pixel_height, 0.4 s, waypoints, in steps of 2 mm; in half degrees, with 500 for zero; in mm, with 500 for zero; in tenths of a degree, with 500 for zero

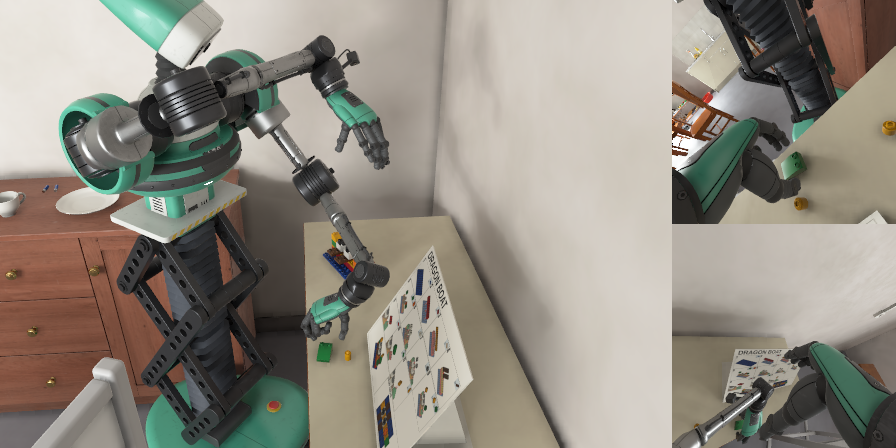R 43 483 1127, -1 100 0, 78 1 -62, 96, tips 15 -12 123, 21 106 124, 4 106 125, -13 107 122, -28 104 102. L -38 925 1069, 0 100 1, 99 0 -13, 50, tips 15 -14 125, 24 -79 125, 6 -79 125, -10 -40 66, -21 -39 60. Base. Camera 1700, -1 50 87, 100 2 0

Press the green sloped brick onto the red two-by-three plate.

R360152609t500500500 L326340382499502500501t500500500i500499500m500500500l500500499 B500500500
